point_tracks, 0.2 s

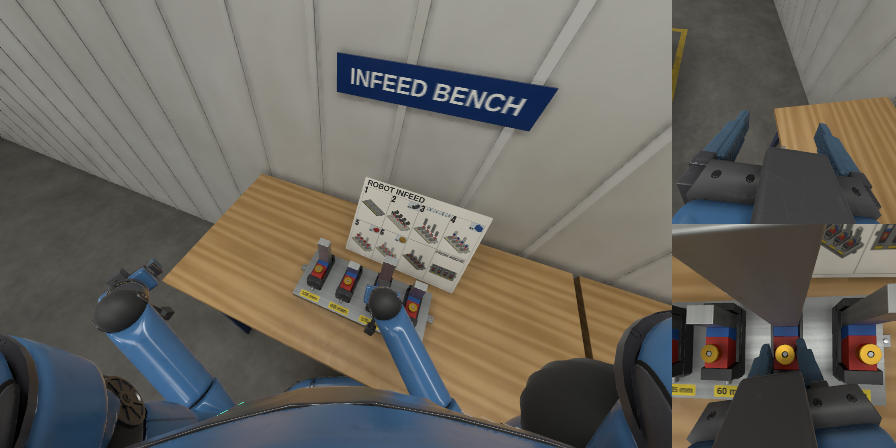R 141 222 793, 12 15 98, 97 20 -15, 35. L -517 137 632, -56 -9 82, 68 -61 40, 94. Base. Camera 851, 0 -61 -79
0: (381.0, 297.1, 0.675)
1: (370.2, 289.7, 0.797)
2: (387.1, 293.9, 0.788)
10: (128.4, 291.2, 0.534)
11: (155.9, 261.4, 0.655)
12: (111.1, 292.3, 0.609)
base: (0.000, 0.000, 0.000)

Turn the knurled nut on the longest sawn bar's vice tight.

0: (388.6, 297.8, 0.674)
1: (370.1, 292.5, 0.790)
2: (386.7, 290.8, 0.794)
10: (128.4, 291.1, 0.534)
11: (155.9, 261.4, 0.655)
12: (111.2, 292.3, 0.610)
